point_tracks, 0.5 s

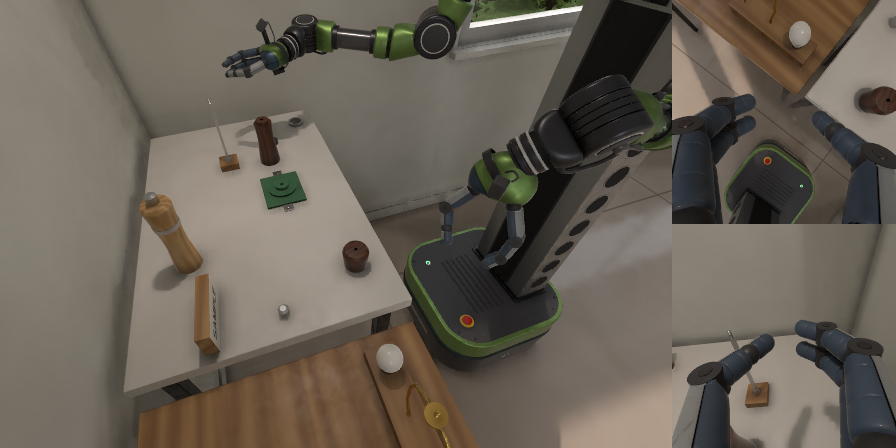R -271 -395 849, -93 35 -5, -29 -68 67, 19, tips 0 -18 144, 12 19 146, -12 19 146. L 211 36 523, -26 88 40, -78 -44 44, 53, tips 0 36 145, 12 -35 147, -12 -35 147. Base. Camera 564, -3 -68 -73
0: (273.7, 54.3, 0.855)
1: (230.4, 72.6, 0.836)
2: (229.2, 66.9, 0.862)
3: (0.000, -0.018, 0.144)
4: (0.012, 0.019, 0.146)
5: (-0.012, 0.019, 0.146)
10: (503.4, 175.1, 0.475)
11: (446.4, 235.4, 0.539)
12: (491.0, 257.1, 0.507)
13: (0.000, 0.036, 0.145)
14: (0.012, -0.035, 0.147)
15: (-0.012, -0.035, 0.147)
base: (0.000, 0.000, 0.000)

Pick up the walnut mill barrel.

0: (266.6, 56.6, 0.871)
1: (221.6, 68.0, 0.840)
2: (220.5, 63.3, 0.861)
3: (0.000, -0.017, 0.145)
4: (0.012, 0.017, 0.146)
5: (-0.012, 0.017, 0.146)
10: (421.8, 139.1, 0.575)
11: (375.0, 187.3, 0.643)
12: (402.7, 208.4, 0.602)
13: (0.000, 0.037, 0.145)
14: (0.012, -0.036, 0.147)
15: (-0.012, -0.036, 0.147)
